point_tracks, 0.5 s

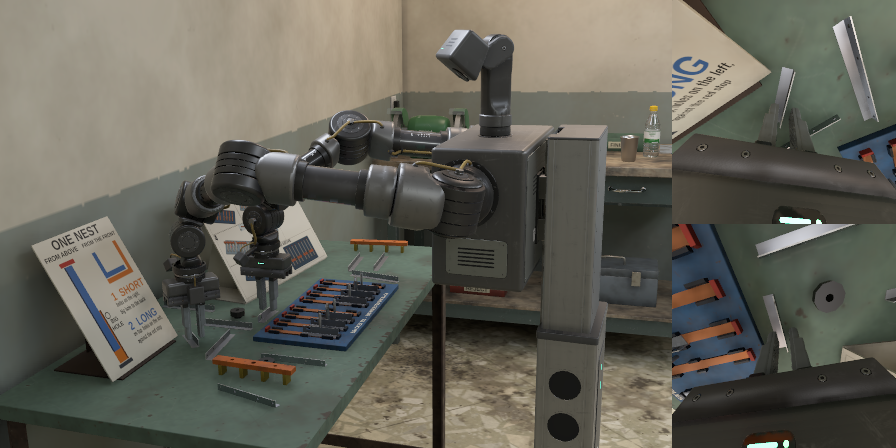R -157 187 1858, 3 97 24, -93 -6 36, 16. L -301 230 1704, 3 97 24, 90 -13 41, 16. Base. Camera 655, -3 -97 -24
0: (264.5, 253.7, 1.829)
1: (274.2, 304.1, 1.851)
2: (260.2, 302.6, 1.864)
10: (189.3, 277.5, 1.675)
11: (201.9, 329.5, 1.712)
12: (185.4, 332.7, 1.697)
base: (0.000, 0.000, 0.000)

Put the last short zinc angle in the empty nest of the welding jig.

0: (264.6, 256.3, 1.830)
1: (274.2, 306.7, 1.852)
2: (260.3, 305.1, 1.865)
10: (189.9, 280.3, 1.677)
11: (202.4, 332.2, 1.714)
12: (185.9, 335.5, 1.699)
